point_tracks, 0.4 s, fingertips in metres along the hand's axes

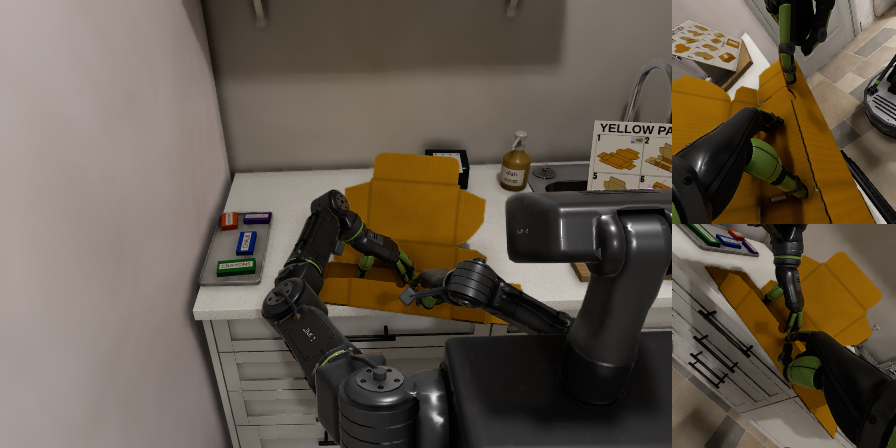R 186 176 1103, 1 74 67, -22 -66 72, 0, tips 33 78 95, 28 116 119, 5 40 64, -10 38 59, -22 38 54. L 105 134 1249, 7 81 58, -99 2 11, 96, tips 16 12 123, 21 -106 124, 5 -107 125, -13 -107 122, -28 -104 102. Base. Camera 1744, -4 -82 -56
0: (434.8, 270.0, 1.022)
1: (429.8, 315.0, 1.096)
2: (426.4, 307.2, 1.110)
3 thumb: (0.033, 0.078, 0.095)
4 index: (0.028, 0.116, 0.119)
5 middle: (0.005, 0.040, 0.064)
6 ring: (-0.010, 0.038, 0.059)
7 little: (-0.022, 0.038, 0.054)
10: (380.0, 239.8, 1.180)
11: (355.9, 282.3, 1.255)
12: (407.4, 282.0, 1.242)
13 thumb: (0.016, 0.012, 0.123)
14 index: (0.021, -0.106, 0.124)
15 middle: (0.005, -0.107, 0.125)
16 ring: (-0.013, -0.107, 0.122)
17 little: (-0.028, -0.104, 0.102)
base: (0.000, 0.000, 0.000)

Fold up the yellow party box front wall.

0: (434.9, 270.1, 1.023)
1: (430.3, 315.3, 1.095)
2: (426.8, 307.6, 1.110)
4 index: (0.028, 0.113, 0.120)
5 middle: (0.005, 0.040, 0.065)
7 little: (-0.022, 0.038, 0.055)
10: (379.8, 245.6, 1.186)
11: (356.6, 287.8, 1.260)
12: (404.6, 288.3, 1.248)
13 thumb: (0.017, 0.006, 0.125)
15 middle: (0.007, -0.102, 0.126)
